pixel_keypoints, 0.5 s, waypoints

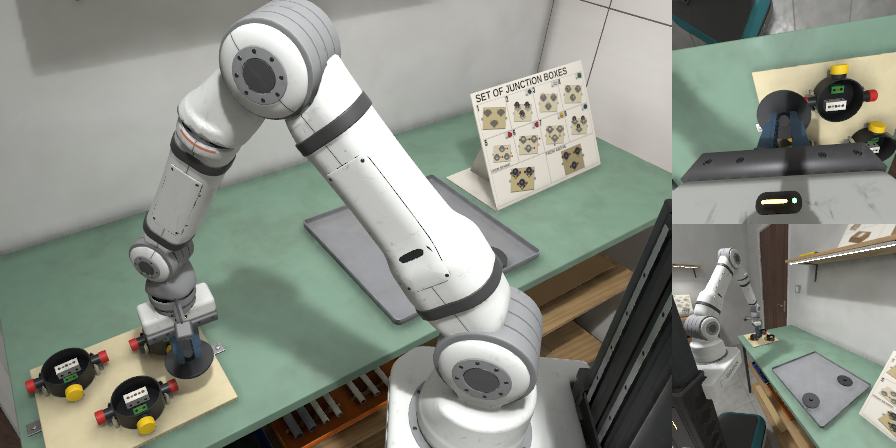R -248 215 921, 0 79 61, -87 30 -38, 16. Base. Camera 824, 0 -80 -60

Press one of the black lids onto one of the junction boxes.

R278656464302726463290734469 B500500500
